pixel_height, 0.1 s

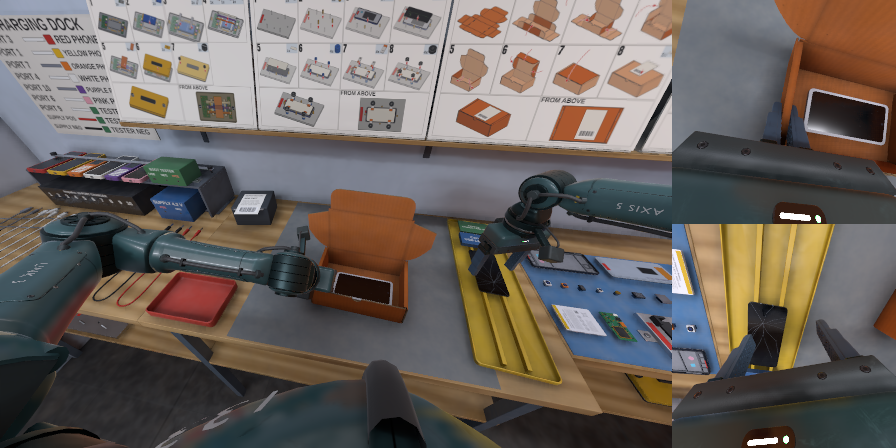R 368 417 337, -1 100 -1, -99 -1 -15, 86. L -45 465 341, 14 82 56, 97 0 -24, 9. Base. Camera 509, 0 65 76, 100 0 0

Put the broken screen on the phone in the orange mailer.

R493260067501536499500 L317277044500500500491 B500500500
